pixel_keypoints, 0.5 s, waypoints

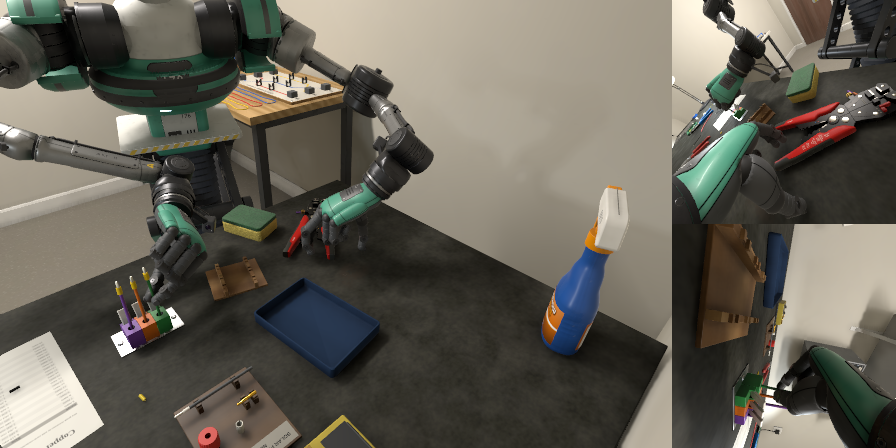R -258 100 567, -37 82 -44, 86 12 -50, 0, tips 16 40 125, 16 54 126, 6 45 63, -10 43 56, -22 42 51. L 1 40 748, -8 85 52, 98 -2 19, 84, tips 15 3 124, 24 -96 125, 6 -96 125, -10 -40 66, -21 -39 60. Base. Camera 457, 0 -84 -54

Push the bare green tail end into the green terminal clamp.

R364504503t500500499i500500500m500500501r500500500l500500500 L505445500527529501471531500t500500501i500500500m500500500r500500500l501500500 B500500500
